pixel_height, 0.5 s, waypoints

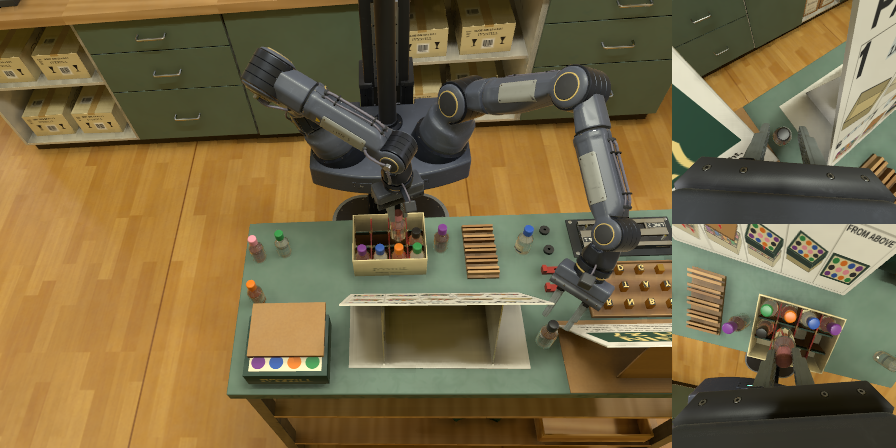R 41 1073 735, 0 100 -1, -94 0 -33, 22. L 371 1122 473, -38 83 -41, -74 -1 68, 40. Base. Camera 1255, -8 83 55, 99 10 0

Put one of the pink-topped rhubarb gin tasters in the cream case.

R397218157502500500478 L555319119499500499500
